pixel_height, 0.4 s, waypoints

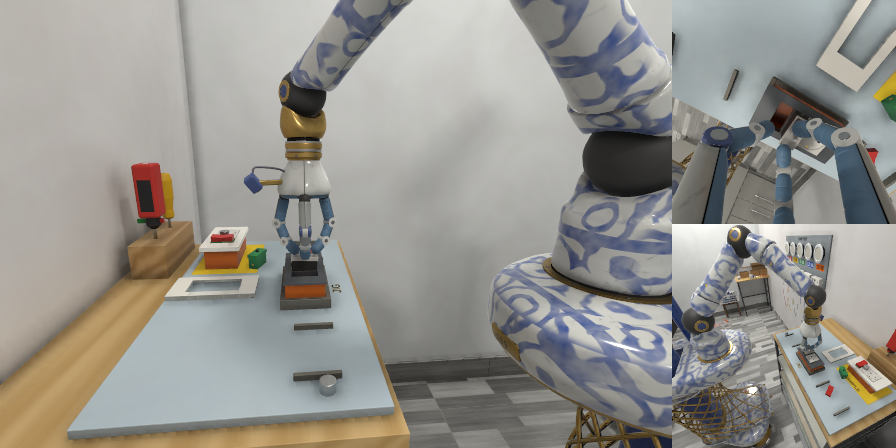R -51 202 570, 1 100 -8, -10 8 99, 25, tips 0 -21 145, 17 10 144, -18 10 144. Base. Camera 302, 0 27 96, 100 -1 0

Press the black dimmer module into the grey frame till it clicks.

R304255087500500500497t500502500i496498499m504498499 B500500500
